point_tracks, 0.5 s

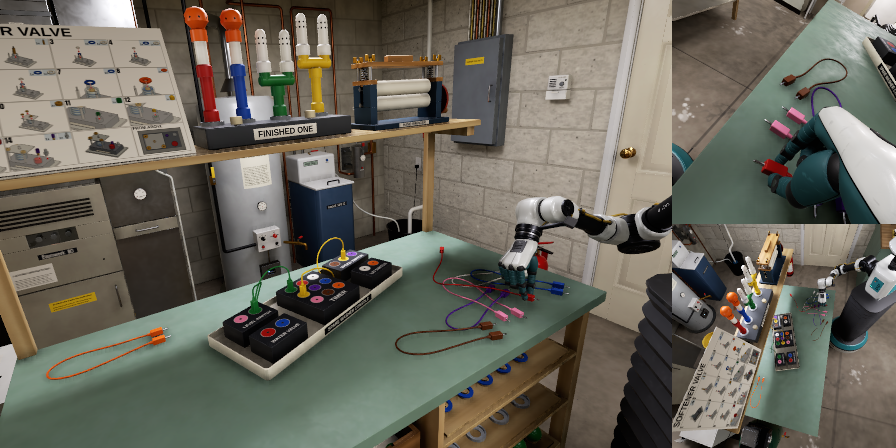R 492 179 981, 18 98 11, -82 21 -53, 3, tips 15 33 125, 16 57 126, 6 44 70, -10 41 63, -21 40 56. Base. Camera 547, -6 -94 -32
0: (519.6, 247.3, 0.967)
1: (528.0, 291.0, 0.987)
2: (523.1, 293.7, 0.974)
3: (0.015, 0.033, 0.125)
4: (0.016, 0.057, 0.126)
5: (0.006, 0.044, 0.070)
6: (-0.010, 0.041, 0.063)
7: (-0.021, 0.040, 0.056)
base: (0.000, 0.000, 0.000)

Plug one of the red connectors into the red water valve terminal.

0: (502.2, 258.4, 1.018)
1: (530.0, 298.4, 0.984)
2: (525.3, 300.9, 0.974)
3: (0.016, 0.039, 0.123)
4: (0.017, 0.051, 0.125)
5: (0.006, 0.043, 0.070)
